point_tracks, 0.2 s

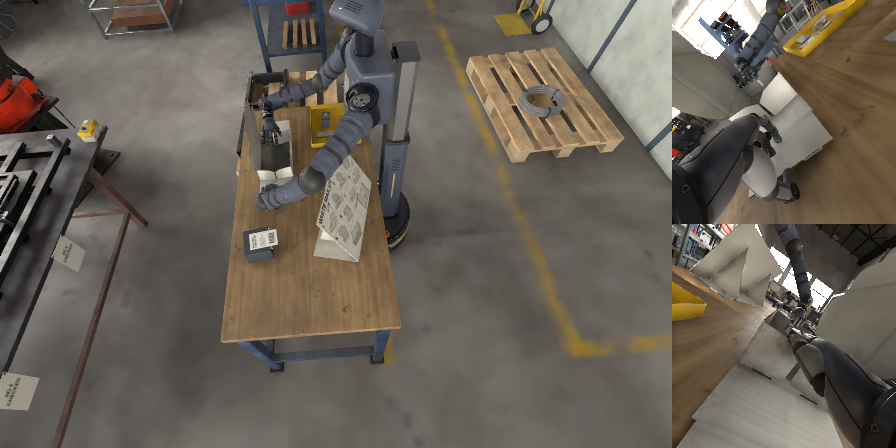R -308 -426 1782, 23 86 46, 6 46 -89, 27, tips 52 105 74, 27 141 101, 4 153 102, -18 145 97, -40 122 85. L -275 -118 1588, 5 35 94, 4 94 -35, 27, tips 17 -17 107, 17 -74 108, 6 -44 74, -10 -41 66, -21 -39 59. Base. Camera 1280, -6 -52 -85
0: (269.4, 119.6, 1.727)
1: (277.1, 141.3, 1.803)
2: (276.2, 143.4, 1.761)
3: (0.052, 0.105, 0.074)
4: (0.027, 0.141, 0.101)
5: (0.004, 0.153, 0.102)
6: (-0.018, 0.145, 0.097)
7: (-0.040, 0.122, 0.085)
10: (270.8, 186.6, 1.476)
11: (276.4, 202.5, 1.580)
12: (276.6, 193.5, 1.597)
13: (0.017, -0.017, 0.107)
14: (0.017, -0.074, 0.108)
15: (0.006, -0.044, 0.074)
16: (-0.010, -0.041, 0.066)
17: (-0.021, -0.039, 0.059)
base: (0.000, 0.000, 0.000)

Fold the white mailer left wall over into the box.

0: (270.3, 122.4, 1.743)
1: (278.4, 143.4, 1.820)
2: (277.5, 145.9, 1.777)
3: (0.049, 0.103, 0.079)
4: (0.027, 0.144, 0.097)
6: (-0.018, 0.145, 0.098)
7: (-0.040, 0.121, 0.087)
10: (269.5, 184.7, 1.467)
11: (275.5, 199.7, 1.574)
12: (275.7, 190.8, 1.588)
13: (0.016, -0.019, 0.107)
17: (-0.022, -0.039, 0.059)
